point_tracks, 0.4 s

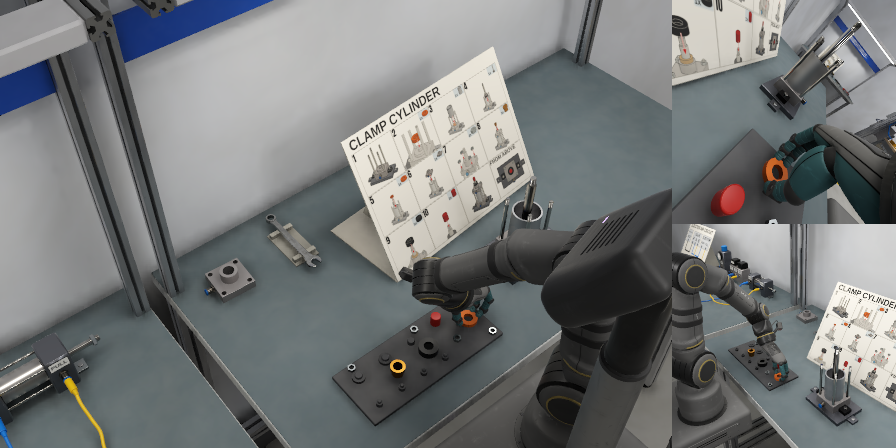R 241 168 1485, 3 69 72, 83 -43 37, 26, tips 12 20 105, 20 57 105, 5 59 105. Base. Camera 1220, -3 -69 -72
0: (473.0, 272.4, 1.398)
1: (457.4, 320.7, 1.476)
2: (476.6, 308.9, 1.493)
3: (0.012, 0.020, 0.105)
4: (0.020, 0.057, 0.105)
5: (0.005, 0.059, 0.105)
base: (0.000, 0.000, 0.000)

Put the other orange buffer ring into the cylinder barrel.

0: (477.0, 256.9, 1.376)
1: (464.2, 304.8, 1.457)
2: (477.2, 296.9, 1.468)
3: (0.013, 0.034, 0.102)
4: (0.019, 0.050, 0.104)
5: (0.005, 0.053, 0.103)
